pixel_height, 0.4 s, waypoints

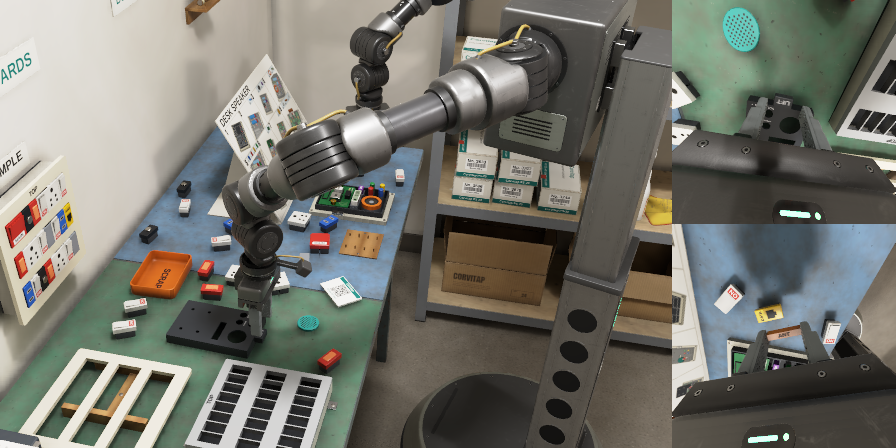R 97 958 1757, 0 100 0, 97 0 24, 45. L -130 986 1107, 0 100 0, -25 0 -97, 46. Base. Camera 1045, 1 56 83, 100 -2 0

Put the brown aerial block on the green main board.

R347158093500448500490 L260319060 B500500500
